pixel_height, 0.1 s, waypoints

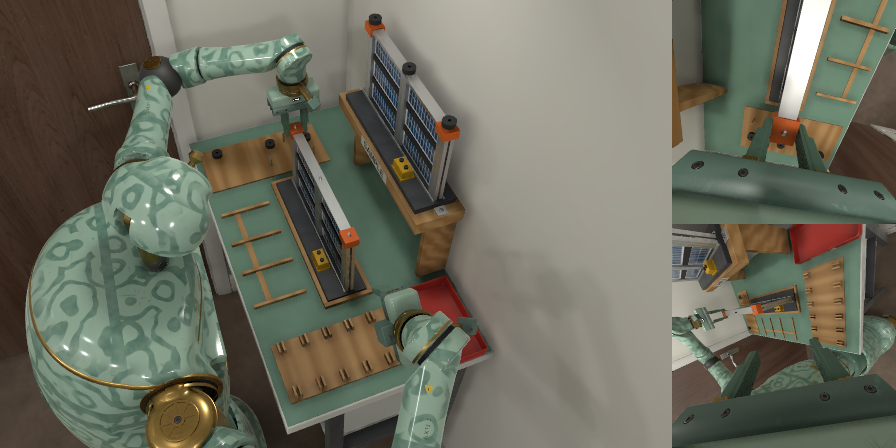R 89 933 542, -25 71 66, 26 70 -66, 69. L -89 1056 1108, 1 100 -1, -93 0 -36, 32. Base. Camera 1259, 1 79 61, 100 -1 0

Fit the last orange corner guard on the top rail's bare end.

R385312326500501501500 L294128202499500500495 B500500500
